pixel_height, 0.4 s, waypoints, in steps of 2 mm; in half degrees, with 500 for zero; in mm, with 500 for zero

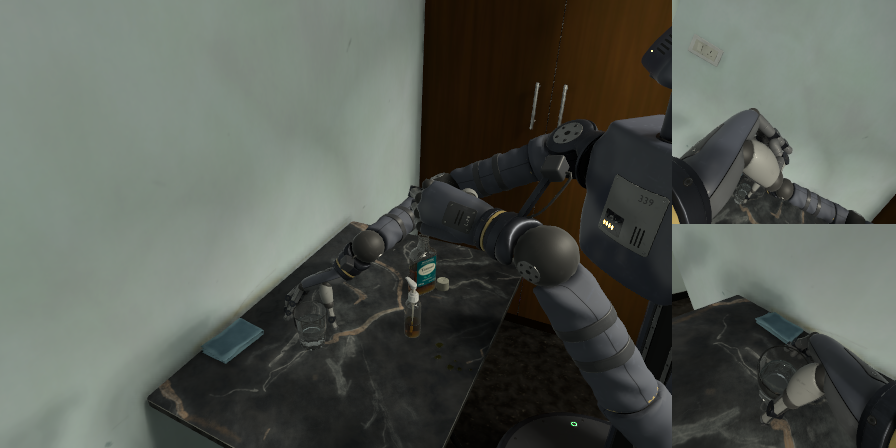R -96 727 902, -20 92 -34, -95 -9 31, 96, tips 15 -13 123, 21 103 125, 4 101 125, -12 103 121, -28 102 103. L 136 312 699, -4 20 98, 94 33 -3, 0, tips 21 -44 80, 17 -48 125, 6 -44 75, -10 -40 66, -22 -38 60. Camera 1542, -2 47 88, 100 5 0

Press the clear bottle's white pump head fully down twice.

R309319408500500500498t500502501i500499501m500493501r500490500l500503498 L428201594482506507500t500500500i500500500m500500501r500500500l500500501
